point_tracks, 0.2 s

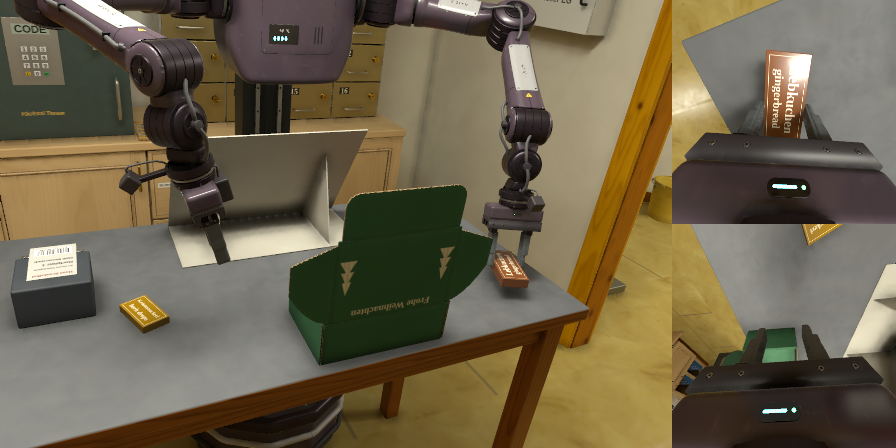R -187 36 837, 16 84 52, -39 -43 81, 50. L 363 78 1130, -8 97 25, -100 -7 -5, 54. Base. Camera 593, 8 -89 -44
0: (194.2, 178.9, 0.774)
1: (221.8, 256.2, 0.808)
2: (212.4, 235.4, 0.865)
10: (513.3, 204.9, 1.100)
11: (487.2, 258.3, 1.128)
12: (521.2, 260.5, 1.132)
base: (0.000, 0.000, 0.000)

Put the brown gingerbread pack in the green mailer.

0: (193.9, 178.8, 0.774)
1: (221.6, 256.1, 0.808)
2: (212.2, 235.3, 0.865)
10: (518.0, 185.8, 1.081)
11: (493.6, 240.8, 1.109)
12: (523.6, 242.8, 1.112)
